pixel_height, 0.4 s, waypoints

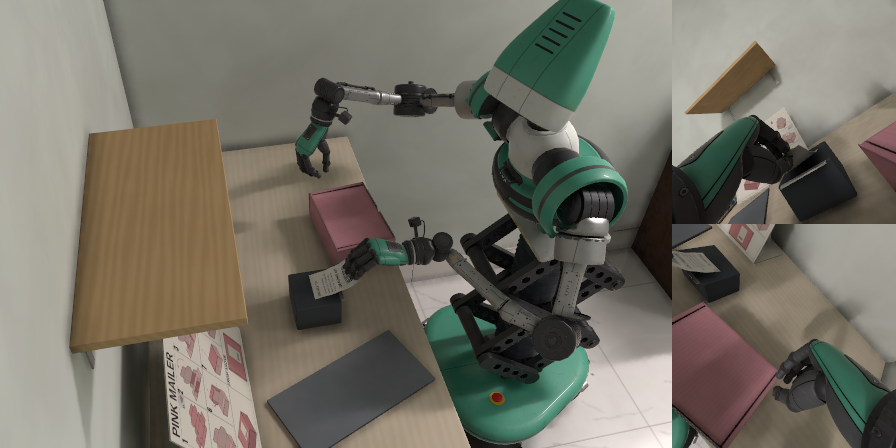R -38 1127 1453, 29 96 3, -83 26 -50, 10, tips 15 34 124, 21 59 125, 4 59 125, -12 60 121, -28 62 109. L 36 1165 1123, -77 62 -17, 60 79 14, 0, tips 16 -42 123, 21 -53 125, 4 -52 124, -12 -47 120, -27 -51 109. Base. Camera 1285, 0 67 74, 100 0 0

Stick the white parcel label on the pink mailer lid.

R320170158500500500501t500500500i500500500m500500500r500501500l500500500 L351232190502498491500t502484493i499511495m500505498r500499500l500501500 B500500500
